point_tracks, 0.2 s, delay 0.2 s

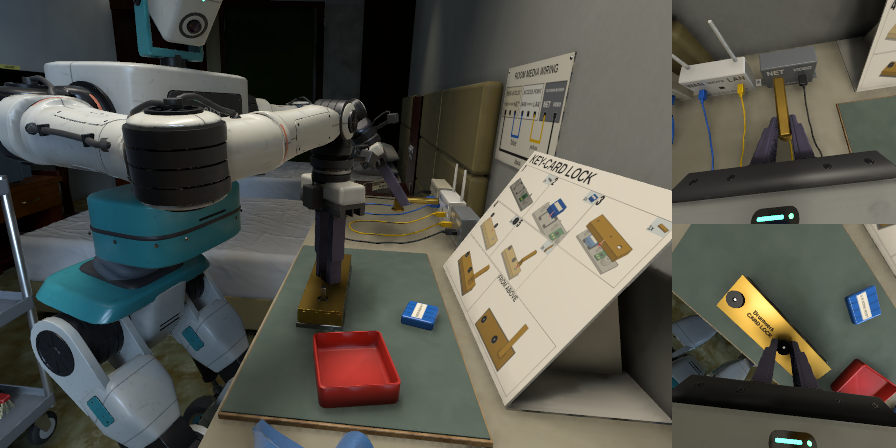R -14 85 684, -4 95 30, 54 27 -80, 24. L 177 -65 1033, 54 82 20, -9 29 -95, 21. Base. Camera 344, 4 -95 -30
0: (329.5, 205.3, 0.648)
1: (320.8, 266.9, 0.702)
2: (334.1, 276.2, 0.666)
10: (378.4, 159.7, 1.009)
11: (402.2, 200.2, 1.014)
12: (401.1, 196.5, 1.053)
base: (0.000, 0.000, 0.000)

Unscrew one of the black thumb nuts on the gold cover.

0: (329.1, 205.0, 0.647)
1: (317.2, 270.5, 0.685)
2: (336.5, 272.1, 0.682)
10: (378.3, 159.5, 1.009)
11: (402.0, 199.5, 1.018)
12: (401.2, 196.8, 1.048)
